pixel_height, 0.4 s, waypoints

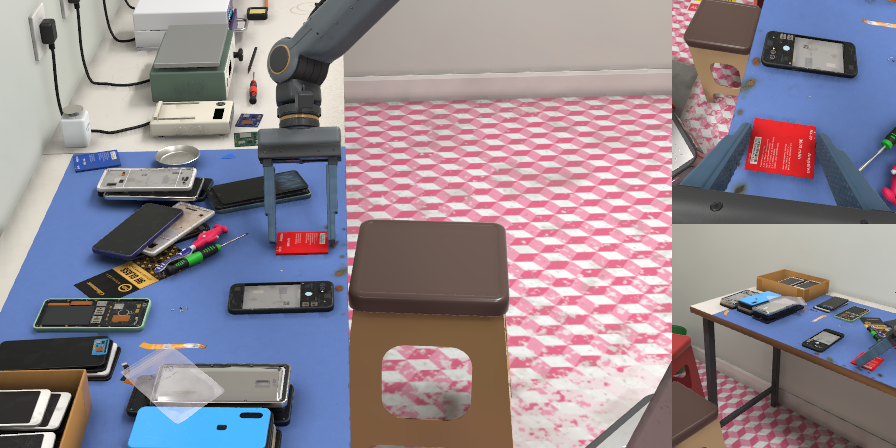R -77 872 1504, 1 79 -62, -100 1 0, 80. Camera 892, -1 49 87, 100 3 0

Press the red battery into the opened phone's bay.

R297222047512525499495
